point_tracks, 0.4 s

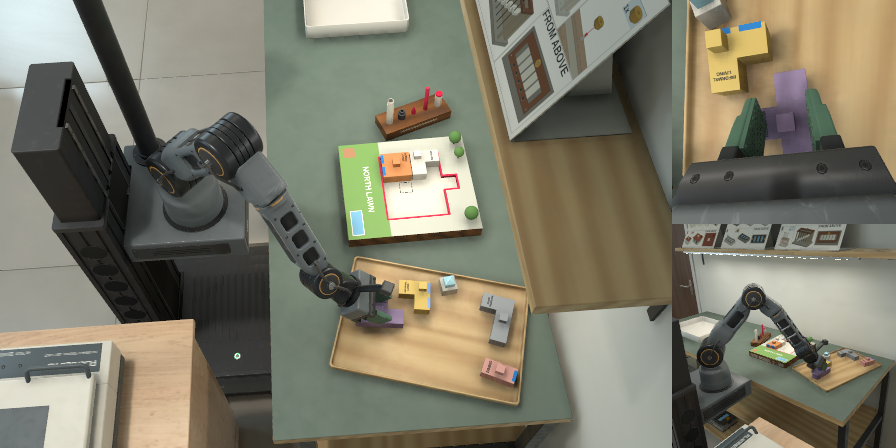R 102 185 1555, 71 40 59, -5 85 -52, 42. Base. Camera 1485, -2 -51 -86
0: (343.3, 288.2, 1.485)
1: (381.5, 294.1, 1.571)
2: (381.0, 319.9, 1.539)
base: (0.000, 0.000, 0.000)

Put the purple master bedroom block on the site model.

0: (343.2, 288.1, 1.485)
1: (381.4, 302.2, 1.561)
2: (381.2, 311.4, 1.549)
base: (0.000, 0.000, -0.001)
